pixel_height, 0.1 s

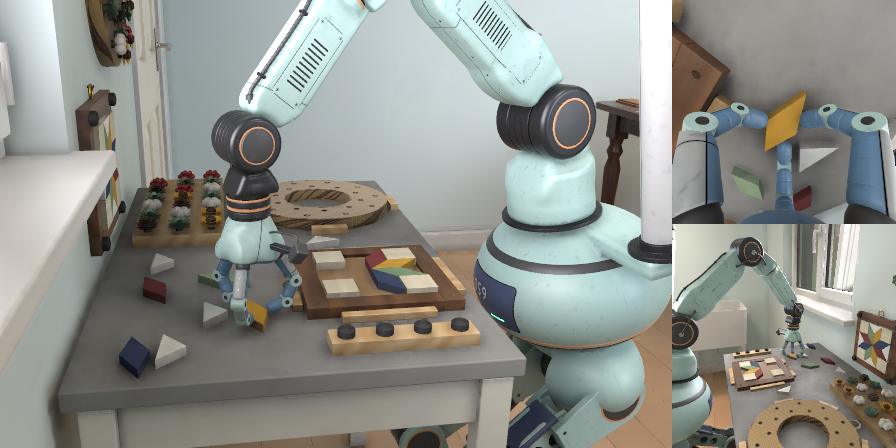R -113 435 887, 1 100 0, -93 1 -36, 38, tips 0 -28 133, 24 14 133, -22 13 133. Base. Camera 443, 0 32 95, 100 -1 0

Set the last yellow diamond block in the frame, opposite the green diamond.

R252314009500500500497t500503500i498499499m502499499 B500500500
